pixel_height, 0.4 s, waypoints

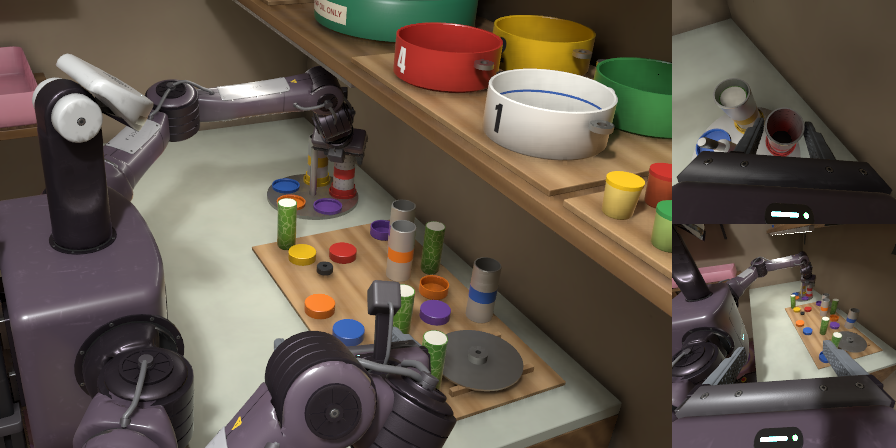R 30 500 620, -21 36 91, 98 0 22, 110. L 59 726 1571, 17 71 69, 97 0 -24, 57. Base. Camera 827, 3 50 87, 100 -5 0

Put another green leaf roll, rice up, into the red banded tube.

R338345327 L345142134
